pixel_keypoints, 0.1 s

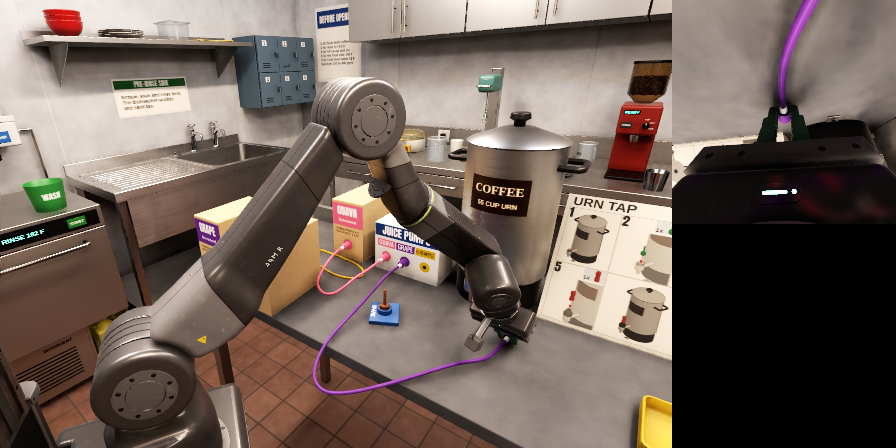R 366 236 800, 43 59 68, -70 -25 67, 17. Camera 1396, -4 -92 -38

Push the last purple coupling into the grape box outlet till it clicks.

R653615465669661471655651464
